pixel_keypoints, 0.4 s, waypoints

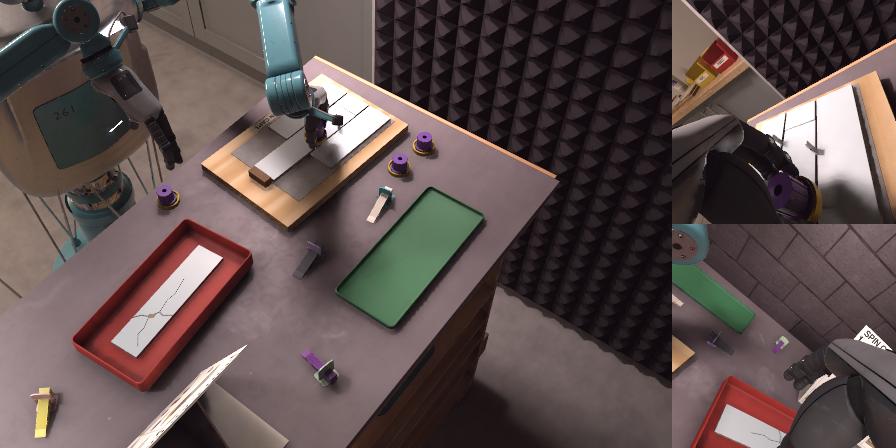R -303 -138 1239, 3 62 79, 69 55 -46, 96, tips 15 -12 123, 21 106 124, 4 106 125. L -40 -186 1488, 3 60 80, -18 79 -59, 39, tips 15 -15 124, 24 -68 125, 6 -69 125. Base. Camera 1130, -3 -62 -79

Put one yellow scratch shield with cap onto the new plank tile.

R300293500 L476298506477376508482352502t501485498i499507498m500506498 B500500500
